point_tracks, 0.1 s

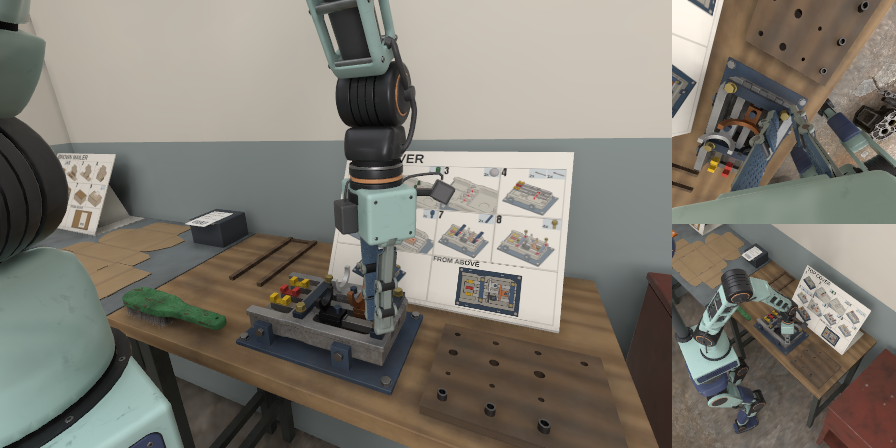R 59 121 471, 6 94 34, 29 31 -91, 22. Base. Camera 360, -6 -94 -34
0: (376.1, 230.0, 0.430)
1: (371.8, 302.7, 0.490)
2: (384.1, 319.3, 0.452)
base: (0.000, 0.000, 0.000)

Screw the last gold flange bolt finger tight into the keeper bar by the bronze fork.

0: (376.8, 230.0, 0.429)
1: (370.9, 306.4, 0.481)
2: (385.3, 315.2, 0.460)
